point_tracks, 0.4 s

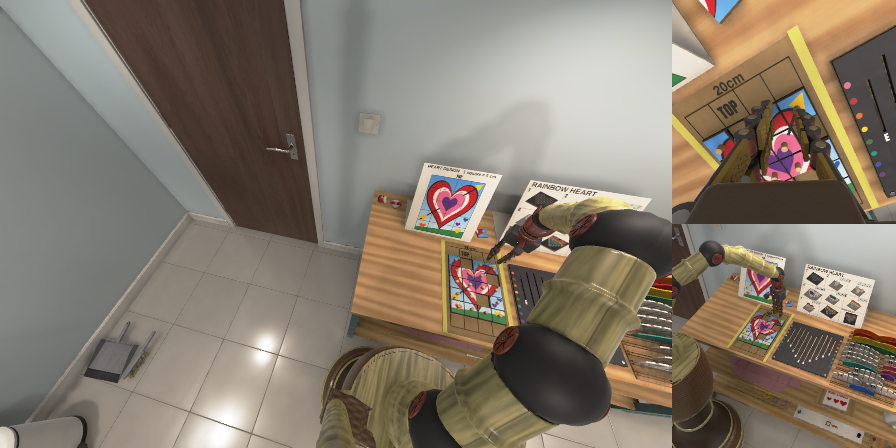R 657 137 916, -1 57 82, 76 54 -36, 27. Base. Camera 905, 0 -56 -83
0: (515.3, 241.8, 0.817)
1: (489.8, 253.0, 0.925)
2: (501.5, 259.8, 0.908)
base: (0.000, 0.000, 0.000)

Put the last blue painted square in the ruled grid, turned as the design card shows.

0: (510.6, 222.2, 0.876)
1: (488.4, 233.6, 0.987)
2: (497.0, 241.9, 0.964)
